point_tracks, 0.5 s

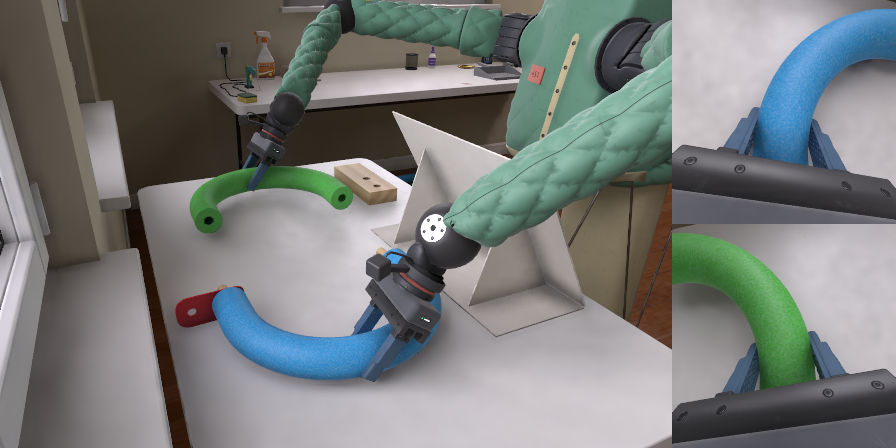R -226 -108 1285, -50 86 10, -49 -38 79, 56. L 39 187 708, -54 82 18, -33 -41 85, 56. Base. Camera 497, 0 -90 -43
0: (269.4, 139.6, 1.274)
1: (252.1, 185.4, 1.256)
2: (241.5, 176.2, 1.315)
10: (410.3, 287.4, 0.686)
11: (352.6, 339.2, 0.741)
12: (373.0, 373.1, 0.676)
base: (0.000, 0.000, 0.000)

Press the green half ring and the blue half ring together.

0: (274.7, 155.6, 1.158)
1: (255.0, 205.6, 1.142)
2: (244.3, 196.0, 1.194)
10: (410.4, 287.8, 0.686)
11: (353.7, 341.2, 0.737)
12: (371.8, 371.4, 0.680)
